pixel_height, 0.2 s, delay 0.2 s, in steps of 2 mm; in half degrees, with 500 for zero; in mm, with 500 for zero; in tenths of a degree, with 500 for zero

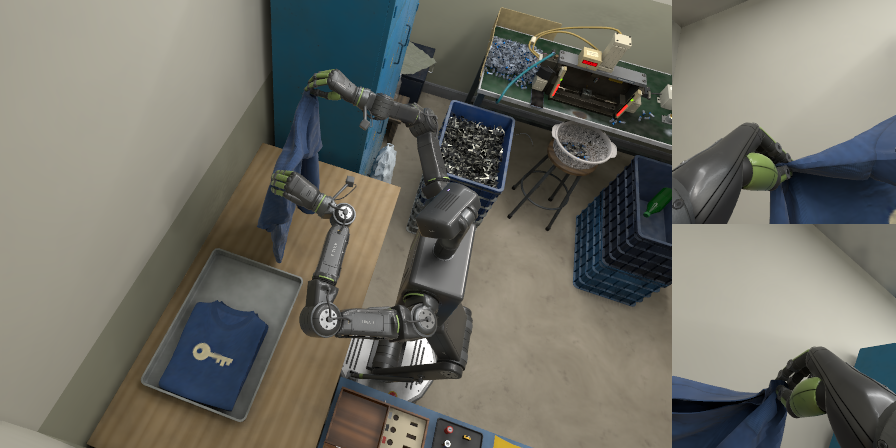R 13 967 1093, -87 45 22, -43 -89 11, 0, tips 17 49 120, 24 59 126, 4 53 124, -12 50 122, -28 52 109. L -69 1054 823, -71 39 58, 52 85 7, 0, tips 13 -43 124, 22 -50 126, 3 -51 125, -12 -47 122, -28 -48 109. Base. Camera 2490, 8 84 53, 100 -9 0

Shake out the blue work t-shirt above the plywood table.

R312094751500495497500t502520489i496479491m501494497r500500500l500501500 L278169736476505511500t507466482i496521490m502510495r500500500l500500500
